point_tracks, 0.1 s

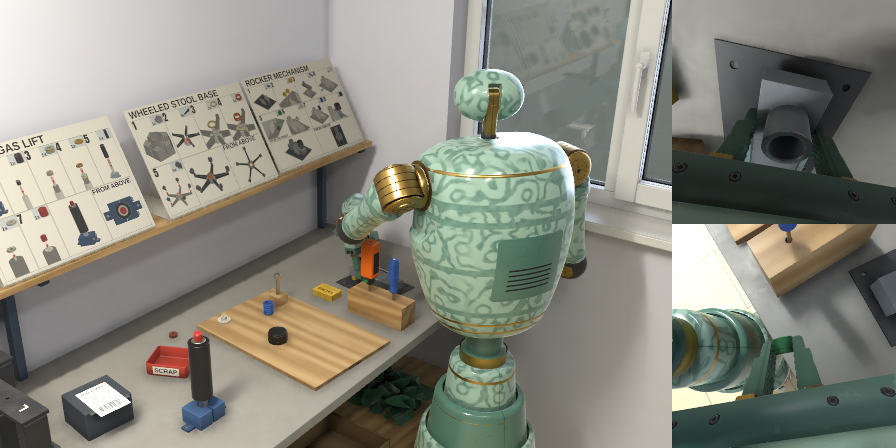R 313 158 2326, -45 89 7, -53 -33 78, 20. L 97 150 2535, 16 96 24, 73 -28 63, 56. Base. Camera 1164, 0 -92 -39
0: (462.3, 240.8, 2.318)
1: (447.6, 280.4, 2.310)
2: (438.7, 275.1, 2.342)
10: (359.9, 234.3, 2.506)
11: (374.1, 266.8, 2.559)
12: (357.2, 274.4, 2.511)
base: (0.000, 0.000, 0.000)

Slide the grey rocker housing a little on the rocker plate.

0: (462.3, 240.8, 2.318)
1: (446.5, 279.7, 2.314)
2: (440.0, 275.8, 2.338)
10: (359.9, 234.1, 2.509)
11: (372.3, 267.4, 2.556)
12: (358.9, 273.4, 2.519)
